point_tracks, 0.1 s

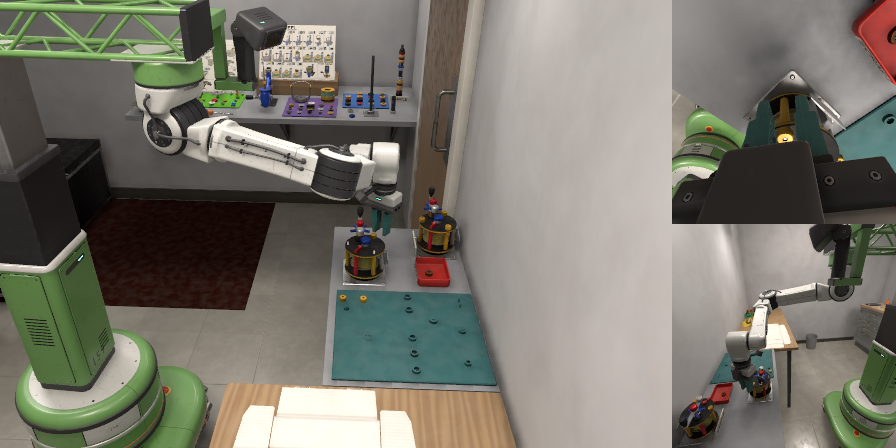R 131 13 1513, -1 86 51, 79 32 -52, 24. Base. Camera 897, 1 -86 -51
0: (382.9, 190.5, 1.452)
1: (374.1, 225.2, 1.525)
2: (386.8, 230.1, 1.502)
base: (0.000, 0.000, 0.000)

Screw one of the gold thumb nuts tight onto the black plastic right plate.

0: (377.9, 193.4, 1.442)
1: (369.6, 227.9, 1.516)
2: (381.6, 233.4, 1.491)
